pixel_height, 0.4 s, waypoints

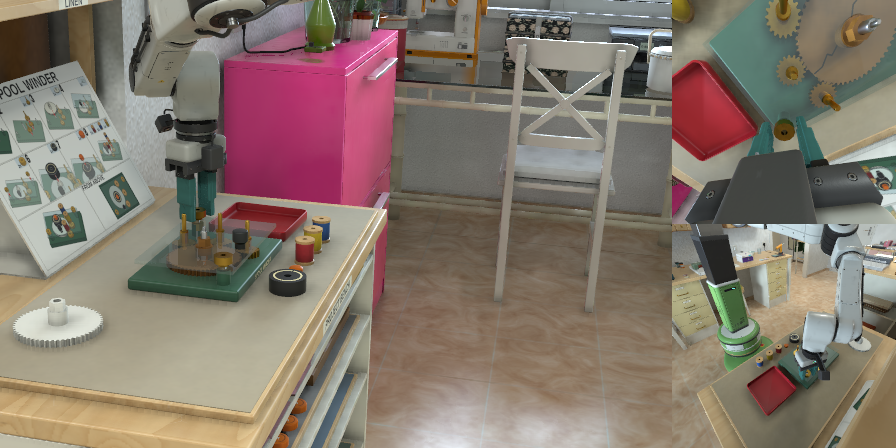R -213 481 1491, 0 100 0, -57 0 -82, 35. Base. Camera 554, 1 32 95, 100 -3 0

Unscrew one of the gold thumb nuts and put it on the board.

R196209073500500500465 B500500500
